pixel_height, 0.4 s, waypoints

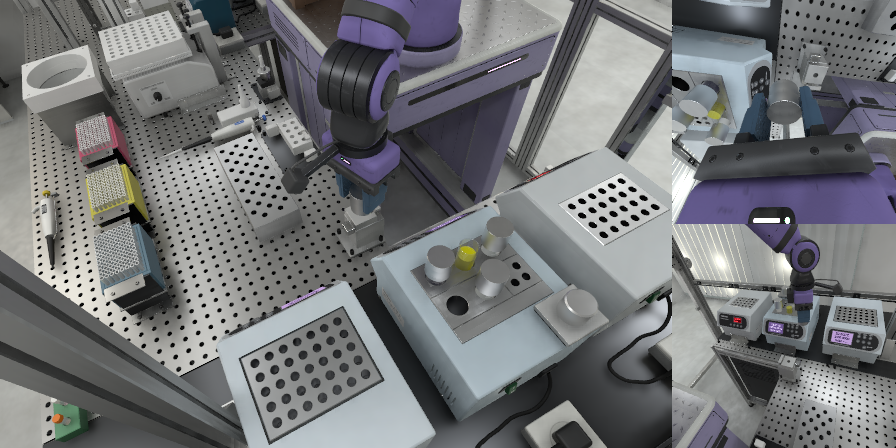R 1 459 387, -1 100 0, -71 0 70, 37. Camera 719, -6 81 59, 100 8 0

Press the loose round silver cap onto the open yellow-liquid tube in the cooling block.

R462215277500535499490
